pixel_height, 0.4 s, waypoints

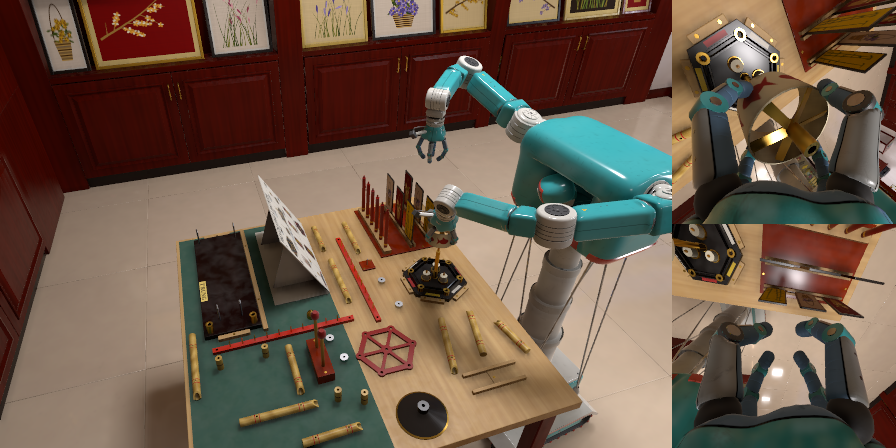R 325 834 1525, 0 100 0, 32 0 95, 38, tips 0 -26 123, 26 0 123, 0 25 123, -26 0 123. L 329 959 1255, 8 88 48, -58 -35 73, 90, tips 0 53 123, 50 0 123, 0 -51 123, -52 0 123. Base. Camera 1178, -1 59 80, 100 2 0

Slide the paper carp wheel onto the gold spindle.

R430156344500500500501t500501500i500500500m500500500r500500500 L439240178500500500483t500465492i451497483m501549485r550497485 B500500500
